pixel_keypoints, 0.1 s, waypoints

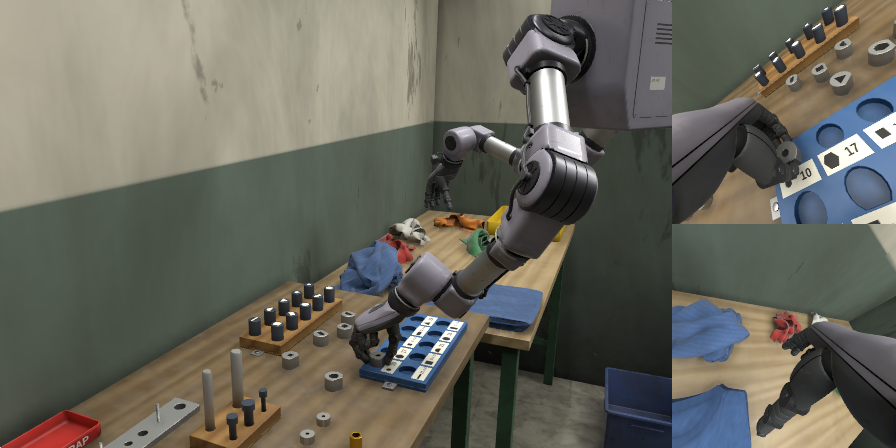R 322 -59 1825, 8 99 14, -37 -10 92, 96, tips 15 -12 123, 26 105 124, 5 106 125, -16 106 122, -40 102 103. L 83 272 1199, 1 97 26, 91 9 -40, 27, tips 15 -24 124, 22 -66 125, 5 -65 125, -12 -42 56, -28 -40 50. Base. Camera 585, 0 -97 -24

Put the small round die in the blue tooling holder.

R599413500 L539608498552693497527686499t500503500i500498500m500498500r500500500l500501501 B500500500
